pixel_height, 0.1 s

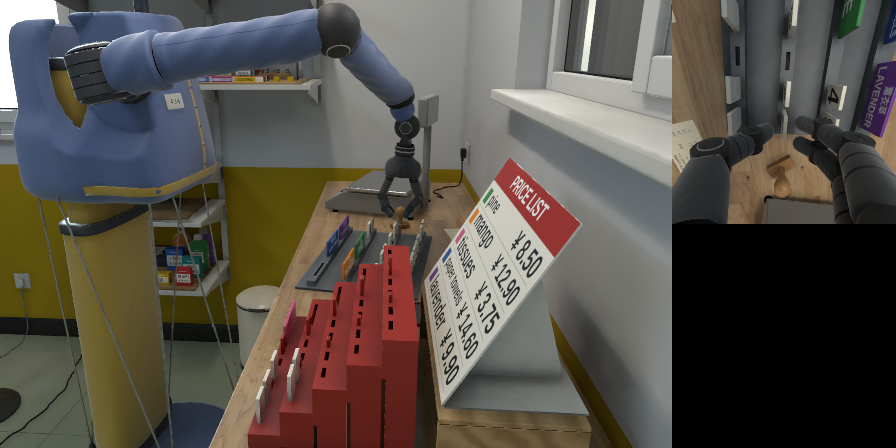R 193 489 1682, -7 100 2, -97 -7 22, 26, tips 0 -25 177, 15 24 178, -15 23 178. Base. Camera 586, 0 30 95, 100 1 0

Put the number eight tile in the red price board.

R397210096500500500501t500500500i500500500m500500500 B500500500
